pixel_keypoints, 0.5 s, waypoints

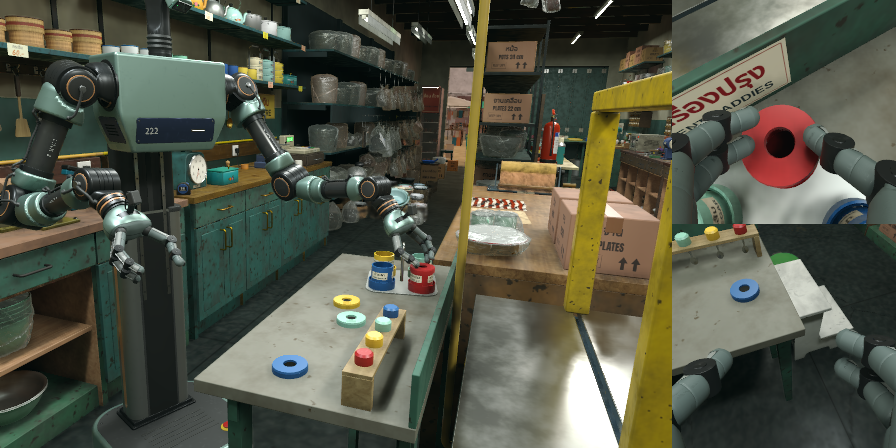R -339 79 919, 65 68 -33, -58 17 -80, 74, tips 0 -46 146, 12 45 146, -12 45 147. L 224 94 1274, 50 82 -28, -77 26 -58, 33, tips 0 23 144, 12 -25 146, -12 -29 146. Base. Camera 461, 3 -97 -23

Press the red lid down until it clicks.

R293498498346554501300573496t500499500i500500500m500500500 L561493500577556499592545503t500508502i500500500m500505501 B500500500
